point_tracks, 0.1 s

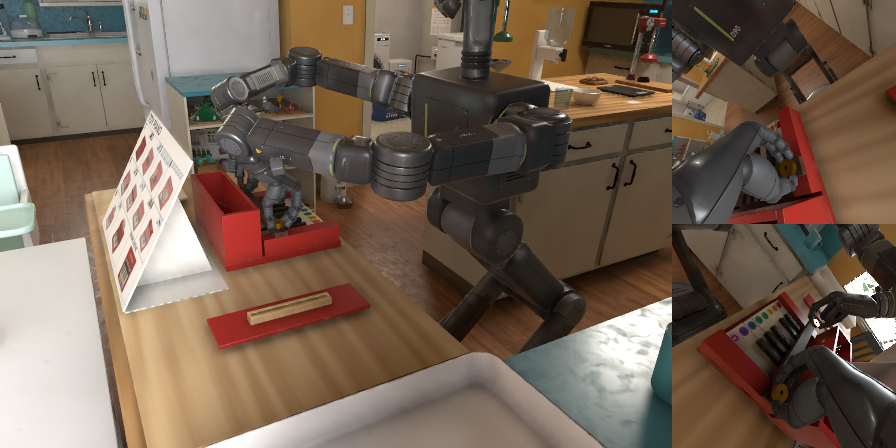R -223 -98 1300, -18 90 41, 55 43 -71, 22, tips 13 26 124, 23 63 125, 6 63 124, -9 40 57, -22 40 51. L -119 -7 1108, -17 87 45, -76 18 -62, 22, tips 16 -27 125, 24 -63 125, 6 -65 125, -10 -41 57, -22 -41 51. Base. Camera 1416, 1 -91 -42
0: (249.7, 136.3, 1.251)
1: (240.6, 180.0, 1.315)
2: (248.1, 186.6, 1.285)
3: (0.013, 0.026, 0.124)
4: (0.023, 0.063, 0.125)
5: (0.006, 0.063, 0.124)
6: (-0.009, 0.040, 0.057)
7: (-0.022, 0.040, 0.051)
10: (285.6, 166.6, 1.053)
11: (269.9, 221.3, 1.095)
12: (286.5, 217.8, 1.121)
13: (0.016, -0.027, 0.125)
14: (0.024, -0.063, 0.125)
15: (0.006, -0.065, 0.125)
16: (-0.010, -0.041, 0.057)
17: (-0.022, -0.041, 0.051)
base: (0.000, 0.000, 0.000)

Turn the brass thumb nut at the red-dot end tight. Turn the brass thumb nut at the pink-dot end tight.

0: (249.2, 135.6, 1.257)
1: (237.0, 181.0, 1.308)
2: (251.7, 186.0, 1.290)
3: (0.014, 0.025, 0.123)
4: (0.023, 0.066, 0.125)
5: (0.006, 0.065, 0.123)
7: (-0.021, 0.040, 0.052)
10: (285.9, 165.6, 1.062)
11: (272.7, 223.2, 1.088)
12: (283.5, 216.8, 1.128)
13: (0.016, -0.025, 0.125)
14: (0.024, -0.065, 0.125)
15: (0.006, -0.068, 0.126)
17: (-0.021, -0.041, 0.052)
